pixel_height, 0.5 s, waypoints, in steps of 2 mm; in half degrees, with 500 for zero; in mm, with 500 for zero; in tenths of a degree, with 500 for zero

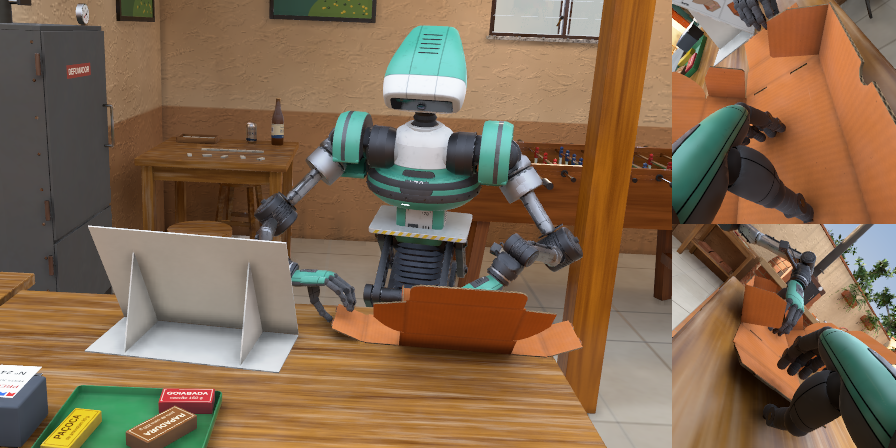R 33 650 1621, 51 83 -23, 84 -54 -8, 44, tips 15 17 124, 21 76 125, 4 77 125, -12 79 121, -28 80 109. L 332 666 1582, -2 100 -3, 99 2 16, 90, tips 15 6 125, 20 -99 126, 4 -99 125, -12 -101 121, -28 -99 105. Base. Camera 1461, 1 26 97, 100 -4 0

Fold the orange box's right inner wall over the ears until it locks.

R356303416502501525485t501513497i500494499m500496499r500491500l500492500 L466332392501500500485t501491502i500499500m500502501r500500500l500499499 B500500500
